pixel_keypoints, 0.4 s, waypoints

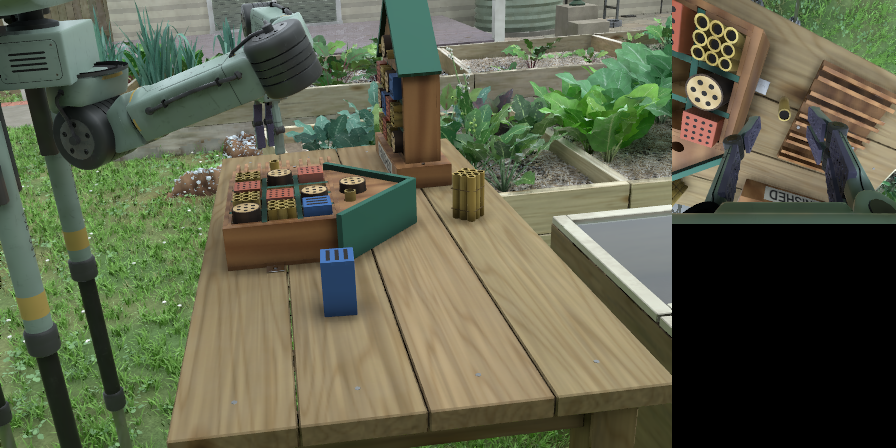R -132 -170 1462, 6 93 37, -47 -30 83, 59. Base. Camera 505, -7 -93 -37

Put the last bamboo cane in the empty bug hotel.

R433318510443406517433398502 B500500500
